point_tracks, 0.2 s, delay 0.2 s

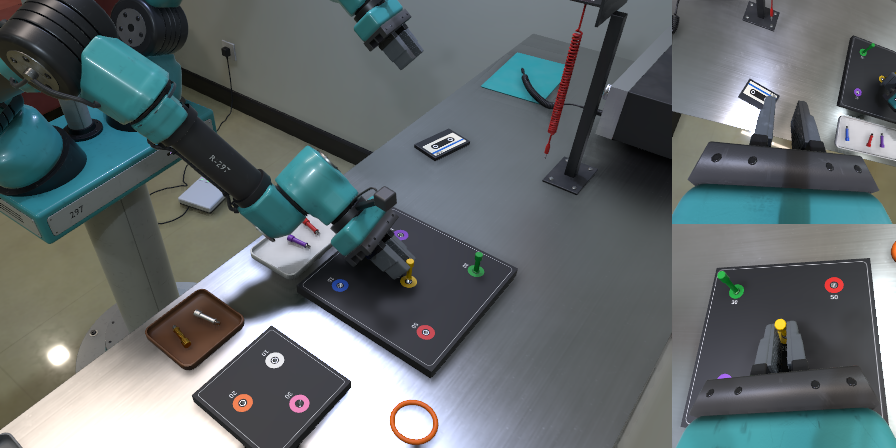R 99 62 901, 72 69 5, -50 57 -65, 11. L 134 -311 1080, 65 75 12, -53 57 -63, 23. Camera 1543, -2 -75 -66
0: (342.8, 209.4, 0.895)
1: (403.2, 257.1, 0.911)
2: (394.6, 269.4, 0.891)
10: (365.8, 3.0, 1.065)
11: (402.3, 59.2, 1.066)
12: (412.8, 50.3, 1.093)

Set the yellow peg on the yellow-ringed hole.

0: (350.0, 204.5, 0.908)
1: (403.7, 259.9, 0.911)
2: (396.2, 267.2, 0.899)
10: (365.7, 3.0, 1.065)
11: (402.2, 59.2, 1.066)
12: (412.7, 50.3, 1.093)
